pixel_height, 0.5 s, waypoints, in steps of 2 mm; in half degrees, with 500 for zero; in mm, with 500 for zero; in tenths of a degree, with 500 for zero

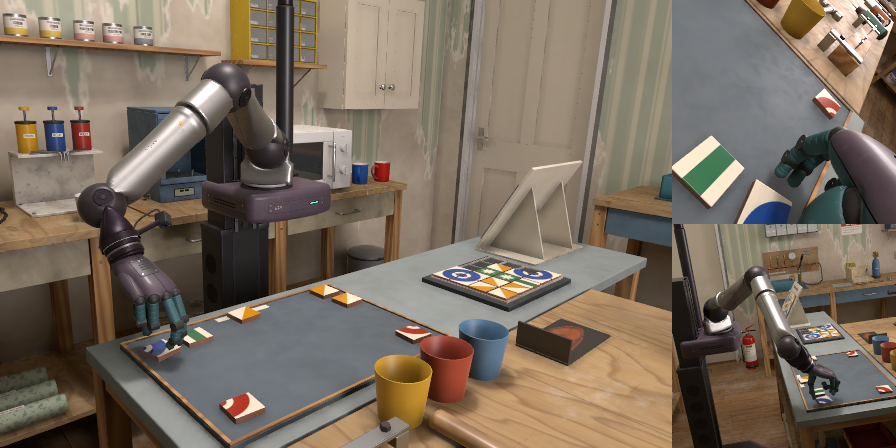R -283 409 834, 1 100 -1, 82 -1 -57, 55, tips 15 12 124, 24 82 125, 7 82 125, -10 40 66, -21 39 60. Base. Camera 1311, 1 24 97, 100 -3 0

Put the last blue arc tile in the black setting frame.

R160344441500499500492t500505500i500495500m500495500r500500500l500500500
